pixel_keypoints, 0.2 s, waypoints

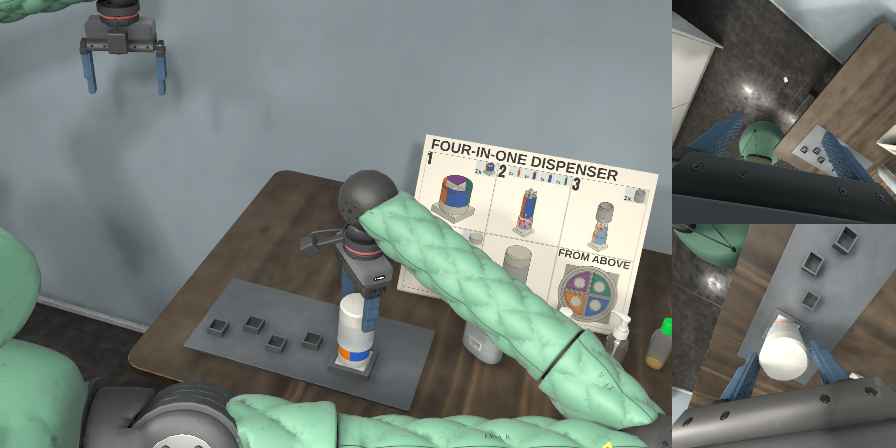R 36 136 1187, -5 82 57, -39 -54 74, 68. L -371 -245 1314, -6 82 57, 100 1 8, 110. Camera 1661, 5 -82 -57

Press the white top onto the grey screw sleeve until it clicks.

R527536501536657495508595506 L285196501329295501255293501
